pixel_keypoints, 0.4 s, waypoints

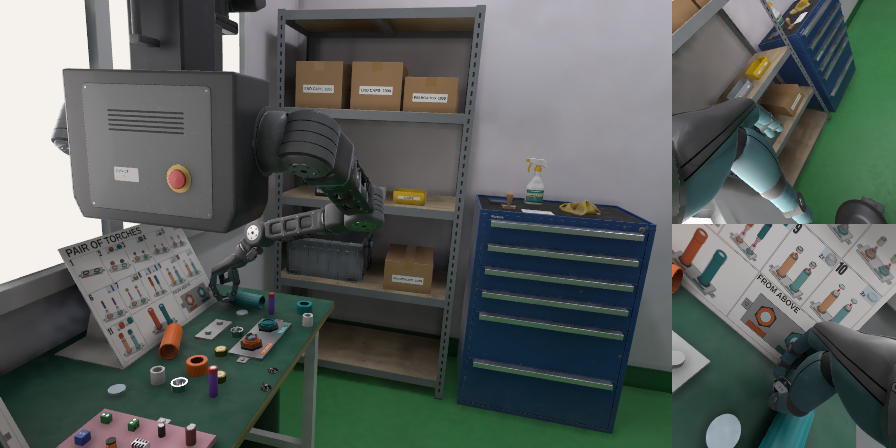R -332 216 1327, -4 97 23, -99 -7 10, 21, tips 15 27 125, 24 62 125, 7 65 126, -10 41 57. L -224 -225 1518, -5 97 23, -77 11 -63, 96, tips 15 12 123, 21 -106 124, 4 -106 125, -13 -107 122. Base. Camera 563, 4 -97 -22

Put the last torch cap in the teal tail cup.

R407554451411613454403613451t501512497i499497499m499492497r500501499 L435348500 B500500500
